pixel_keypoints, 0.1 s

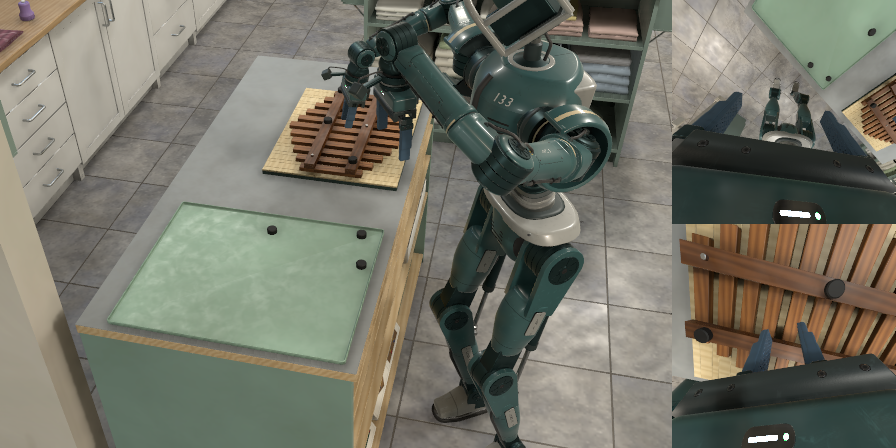R 32 -304 2277, -18 79 59, -22 -62 75, 37. L 114 -171 1556, 1 78 63, -31 -60 74, 110. Base. Camera 1297, -1 -78 -63

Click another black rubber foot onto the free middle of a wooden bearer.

R519302482515366481508351481 L558291500 B500500500
